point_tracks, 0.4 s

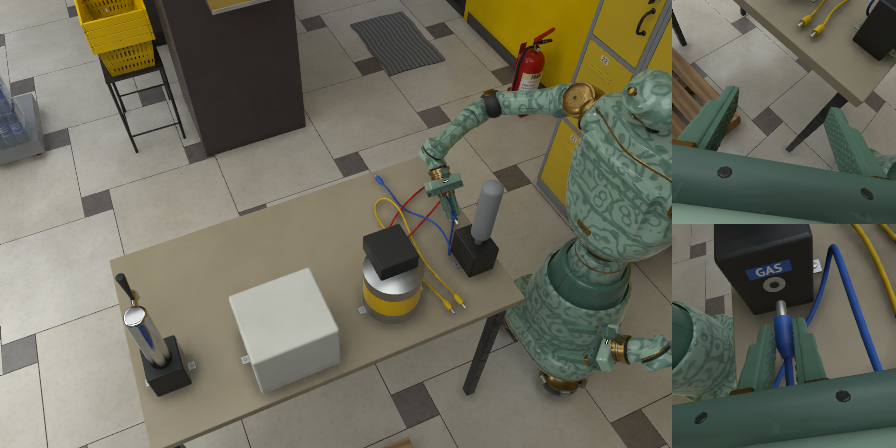R 376 -34 1887, 31 95 3, -93 31 -21, 17. L 596 305 1506, -68 3 73, 52 -68 52, 78. Base. Camera 1564, -3 -61 -79
0: (440.4, 177.1, 1.883)
1: (456.7, 210.8, 1.891)
2: (446.6, 214.3, 1.883)
10: (614.8, 347.3, 1.418)
11: (572.5, 326.9, 1.531)
12: (560.6, 356.7, 1.481)
base: (0.000, 0.000, 0.000)

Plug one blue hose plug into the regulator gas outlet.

0: (441.9, 180.0, 1.881)
1: (456.2, 214.4, 1.888)
2: (450.6, 216.4, 1.884)
10: (614.9, 347.2, 1.418)
11: (572.6, 326.7, 1.531)
12: (560.6, 356.6, 1.481)
